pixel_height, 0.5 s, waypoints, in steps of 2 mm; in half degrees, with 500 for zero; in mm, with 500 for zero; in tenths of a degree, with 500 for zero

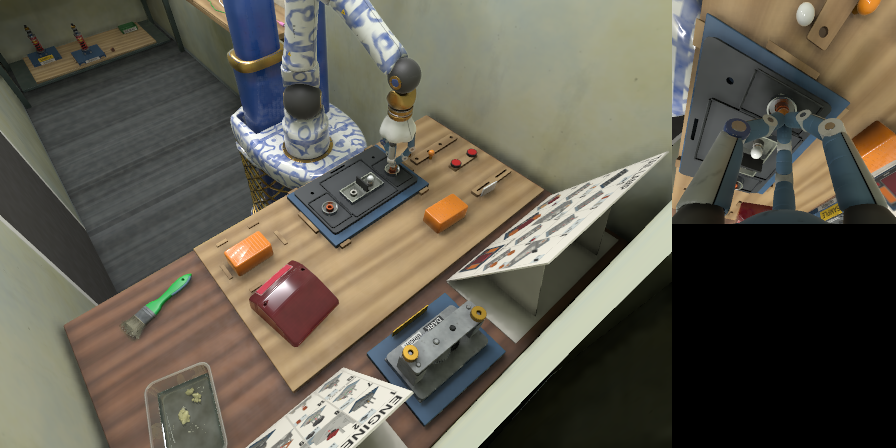R 140 731 793, 1 100 0, 62 0 -78, 0, tips 0 -7 145, 7 4 145, -7 4 146. Base. Camera 1574, -2 79 62, 100 2 0

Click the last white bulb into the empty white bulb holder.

R404142431500500500530t500484501i513507502m487507501 B500500500
